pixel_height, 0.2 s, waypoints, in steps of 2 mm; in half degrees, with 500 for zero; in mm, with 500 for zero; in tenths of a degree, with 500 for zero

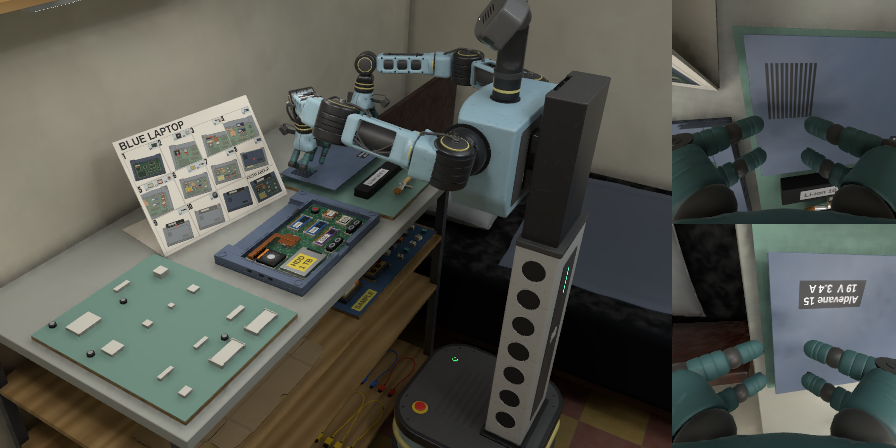R 73 856 1909, -8 99 -14, -51 -16 -84, 34, tips 19 -26 110, 19 25 109, -19 25 109, -19 -25 109. L -72 860 1668, 8 99 12, 52 -15 84, 34, tips 19 25 110, 19 -25 110, -19 -25 110, -19 25 110. Base. Camera 1740, 0 53 85, 100 0 0

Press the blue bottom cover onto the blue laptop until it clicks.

R358135437500500500501t500500499i500501500m500501500r500499500 L311170438500498500499t500500500i500500500
